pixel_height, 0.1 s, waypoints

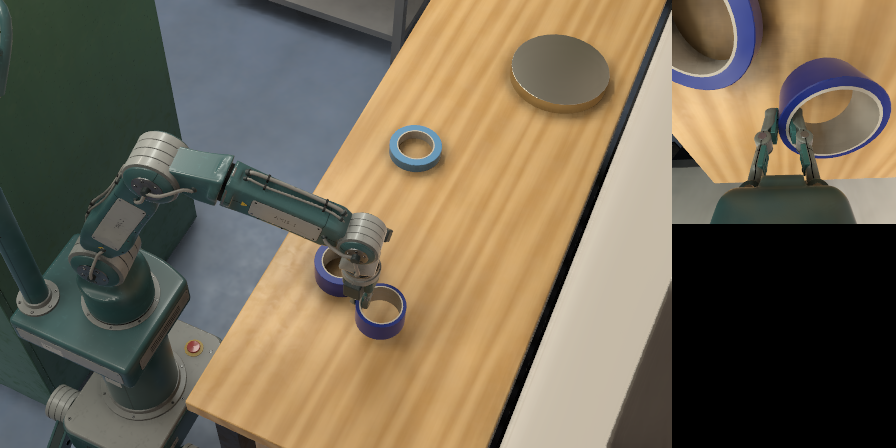R 55 1499 877, 1 100 0, 91 -1 -42, 10. Base. Camera 1570, 1 82 57, 100 -1 0

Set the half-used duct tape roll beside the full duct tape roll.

R324300072501500501490 B500500500
